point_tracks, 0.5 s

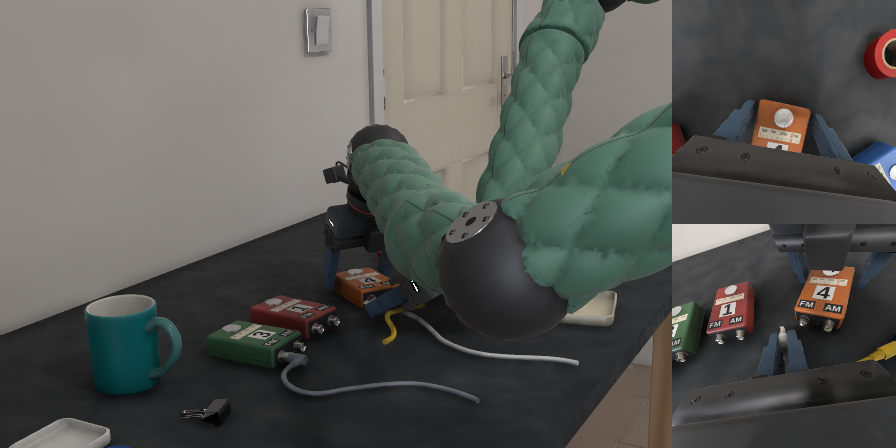R 59 111 1199, -66 44 61, 58 -21 79, 11. L 31 78 1324, -13 82 56, 90 -13 41, 80. Camera 416, -4 -97 -24
0: (444.1, 268.9, 1.126)
1: (372.2, 308.1, 1.187)
2: (384.7, 301.5, 1.211)
10: (367.7, 208.8, 1.257)
11: (384.7, 269.9, 1.345)
12: (325.2, 280.3, 1.304)

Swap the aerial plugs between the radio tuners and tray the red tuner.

0: (444.0, 268.8, 1.126)
1: (374.4, 306.9, 1.191)
2: (382.5, 302.6, 1.207)
10: (368.3, 208.8, 1.257)
11: (377.4, 271.1, 1.339)
12: (333.0, 278.7, 1.309)
